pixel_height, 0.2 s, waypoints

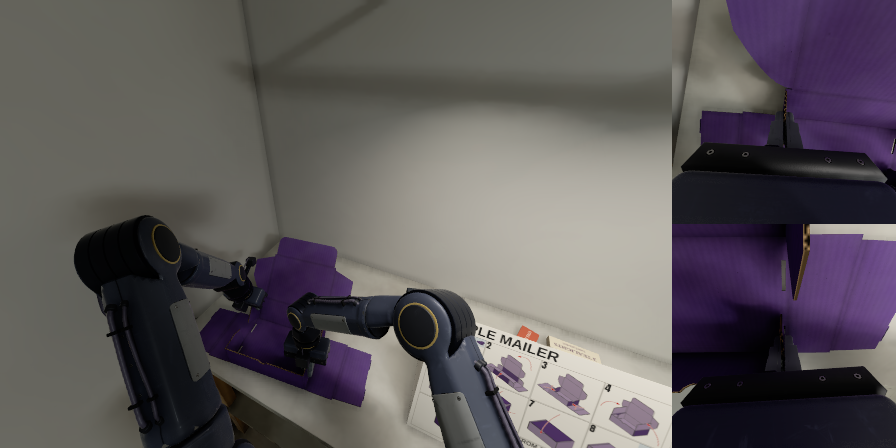R -76 728 342, -3 99 -13, 97 0 -22, 2. L -259 691 526, 8 94 32, 96 1 -28, 2. Base. Camera 759, 0 57 82, 100 0 0

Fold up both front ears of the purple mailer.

R305370030501504500498 L254307067517503493498 B500500500
